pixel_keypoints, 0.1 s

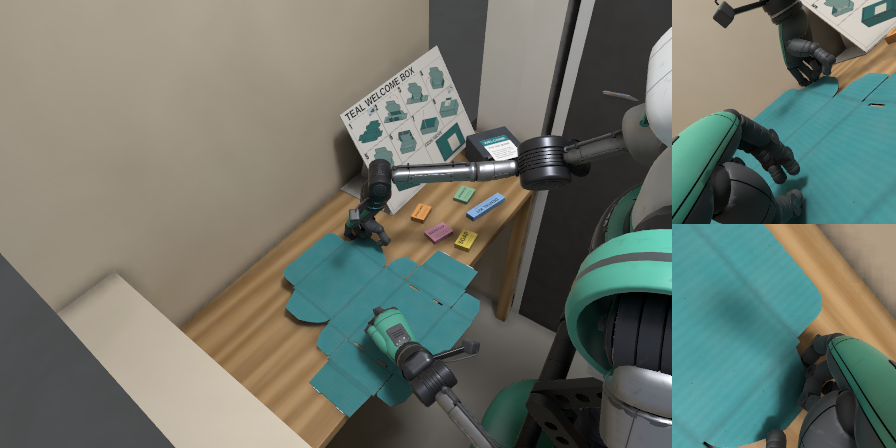R 89 55 1192, 41 76 50, -74 -3 67, 29, tips 16 17 107, 16 78 108, 5 44 76, -10 40 66, -21 39 60. L 109 223 1022, -12 27 96, 43 88 -19, 12, tips 15 -34 124, 24 -61 126, 6 -60 125, -10 -40 66, -21 -39 60. Base. Camera 910, -13 -70 -70

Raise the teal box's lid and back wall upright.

R516477500542534502528533498t500500501i501496499m500499498r500500500l500499499 L565653507556675504546642508t502519503m500501500r500500500l500500500 B500500500
